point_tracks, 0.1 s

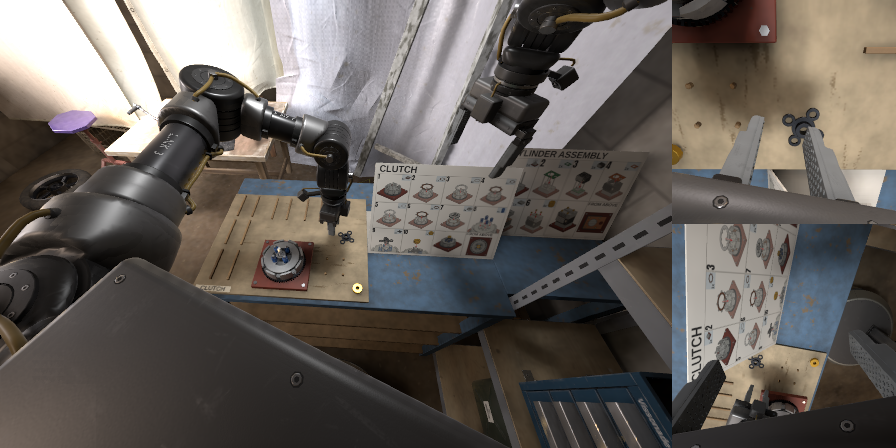R 280 -143 454, 0 62 79, 36 74 -58, 110. L -7 7 707, 0 62 79, 29 -75 59, 36. Base. Head 24 52. Camera 671, 0 -62 -79
0: (509.9, 88.0, 0.359)
1: (452.3, 136.1, 0.491)
2: (498.2, 172.1, 0.416)
10: (332.6, 198.6, 0.612)
11: (335.5, 218.8, 0.723)
12: (330.3, 232.2, 0.690)
base: (0.000, 0.000, 0.000)
head: (0.418, 0.907)

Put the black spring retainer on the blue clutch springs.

0: (509.9, 87.8, 0.359)
1: (452.3, 136.0, 0.490)
2: (498.2, 172.0, 0.416)
10: (344.3, 198.5, 0.637)
11: (342.0, 217.6, 0.748)
12: (344.3, 231.1, 0.714)
